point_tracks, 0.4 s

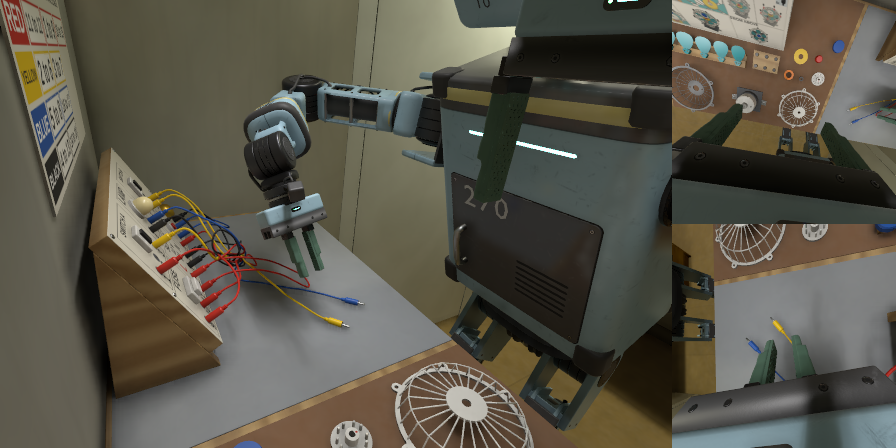R -46 77 634, 33 94 7, -79 31 -53, 22. L 142 -5 211, -7 91 41, -48 -39 79, 110. Base. Camera 441, 7 -91 -41
0: (286.7, 202.7, 0.625)
1: (318.8, 261.7, 0.646)
2: (299.2, 270.7, 0.623)
10: (664.1, -27.5, 0.162)
11: (484.4, 181.5, 0.262)
12: (718.7, 267.0, 0.160)
base: (0.000, 0.000, 0.000)

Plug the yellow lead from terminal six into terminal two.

0: (297.5, 237.7, 0.626)
1: (335.6, 289.0, 0.658)
2: (324.9, 301.4, 0.622)
10: (663.0, -25.5, 0.162)
11: (483.8, 182.7, 0.262)
12: (717.6, 269.1, 0.160)
